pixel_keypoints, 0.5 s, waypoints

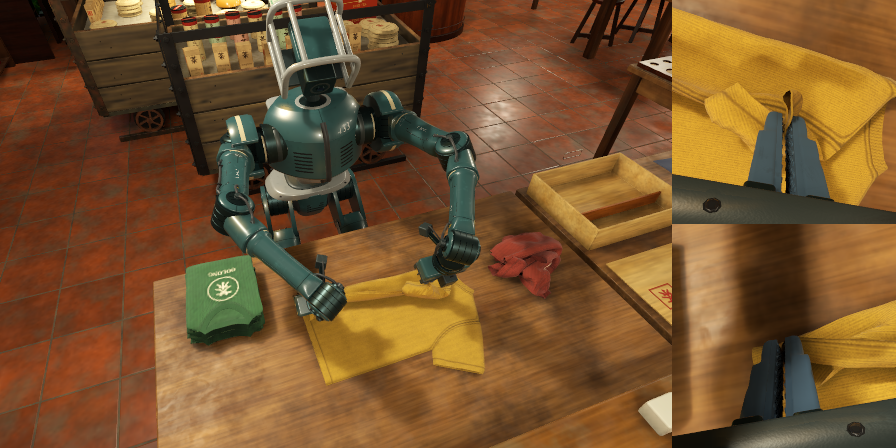R -54 183 1037, -18 14 97, 95 -22 21, 4. L 229 134 1042, -11 41 90, 95 -23 22, 5. Base. Camera 1691, -2 -73 -68

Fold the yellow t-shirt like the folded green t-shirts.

R480598512467598510480593512 L604534506591550510579555509 B500500500
